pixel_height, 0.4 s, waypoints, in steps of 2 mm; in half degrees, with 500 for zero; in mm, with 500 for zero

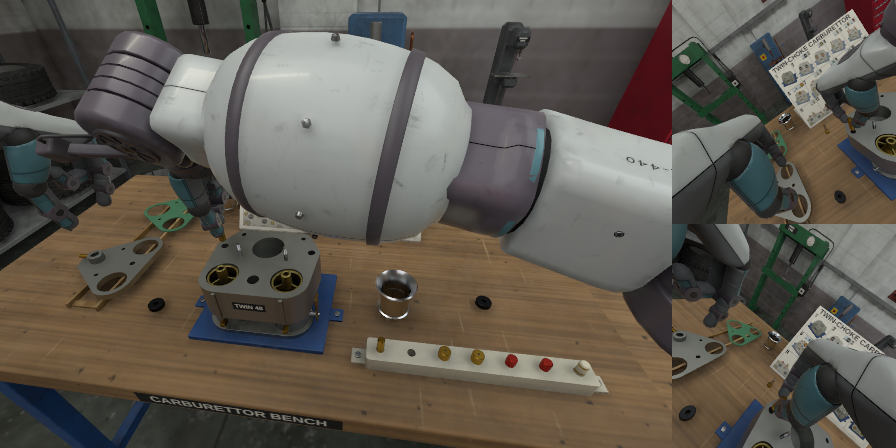R -193 285 406, -1 100 7, -8 -7 99, 0, tips 21 45 153, 24 71 155, 9 55 79. L -369 240 383, -1 100 0, -19 0 -98, 23, tips 21 -28 154, 23 -88 155, 8 -54 93. Camera 1284, -1 59 81, 100 1 0

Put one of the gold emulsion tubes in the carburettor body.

R218226493500501500500t501511497i502490496m500500500 L084204522500500500501t500500500i500500500m500500500
